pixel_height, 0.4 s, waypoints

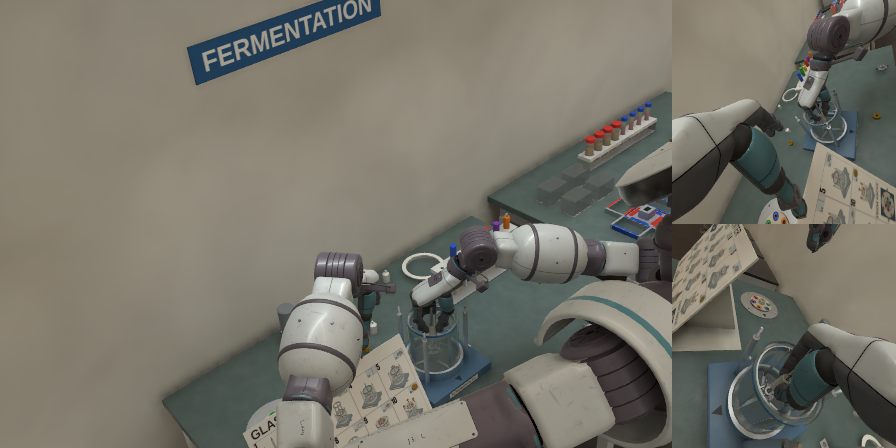R 97 1229 1336, -2 100 0, -100 -2 4, 4, tips 22 40 153, 24 75 155, 9 55 78. L -54 1050 1183, -1 100 0, -18 0 -98, 119, tips 21 14 152, 30 -130 154, 6 -130 154. Base. Camera 1378, -7 55 83, 99 12 0

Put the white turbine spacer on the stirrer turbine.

R431325149500500500502t500498500i500502500m500499501 L367318328 B500500500
